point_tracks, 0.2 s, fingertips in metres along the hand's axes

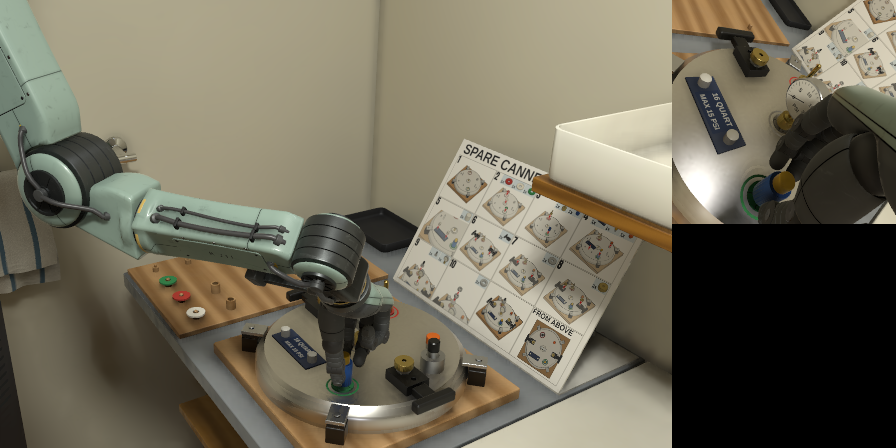R 13 191 1039, -3 91 41, 38 -37 85, 32, tips 20 30 149, 30 81 150, 8 81 149, -13 49 78. Base. Camera 696, 3 -91 -41
0: (347.8, 285.2, 0.990)
1: (337.7, 371.3, 1.018)
2: (351.3, 351.7, 1.061)
3 thumb: (0.020, 0.030, 0.149)
4 index: (0.030, 0.081, 0.150)
5 middle: (0.008, 0.081, 0.149)
6 ring: (-0.013, 0.049, 0.078)
base: (0.000, 0.000, 0.000)

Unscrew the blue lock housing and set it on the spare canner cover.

0: (345.9, 286.4, 0.989)
1: (331.0, 370.2, 1.022)
2: (355.7, 354.8, 1.056)
3 thumb: (0.019, 0.031, 0.149)
6 ring: (-0.013, 0.049, 0.079)
